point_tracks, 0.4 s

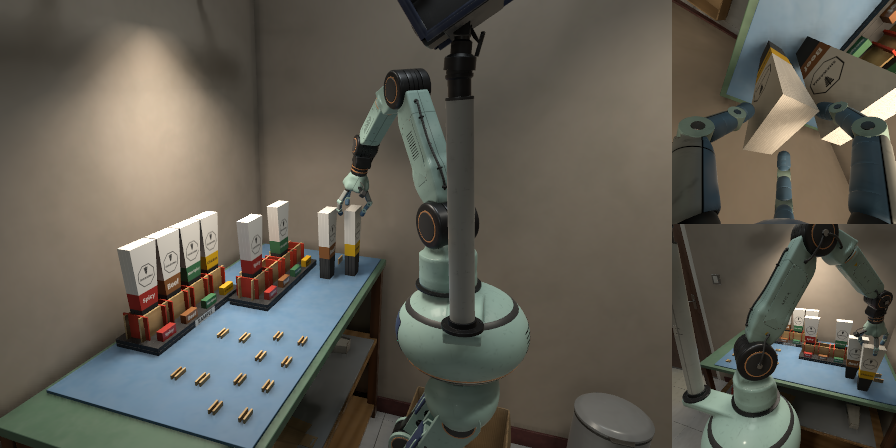R 53 -56 1655, -18 83 53, -93 -31 17, 77, tips 0 -46 147, 41 24 147, -41 23 147. Base. Camera 693, 1 -96 -29
0: (356.0, 179.3, 1.591)
1: (361.9, 212.0, 1.647)
2: (337.1, 203.9, 1.664)
3: (0.000, -0.046, 0.147)
4: (0.041, 0.024, 0.147)
5: (-0.041, 0.023, 0.147)
base: (0.000, 0.000, 0.000)

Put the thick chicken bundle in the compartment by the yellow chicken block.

0: (355.2, 185.2, 1.601)
1: (357.4, 216.3, 1.659)
2: (339.9, 210.6, 1.671)
3: (0.000, -0.042, 0.147)
4: (0.025, 0.015, 0.147)
5: (-0.025, 0.014, 0.147)
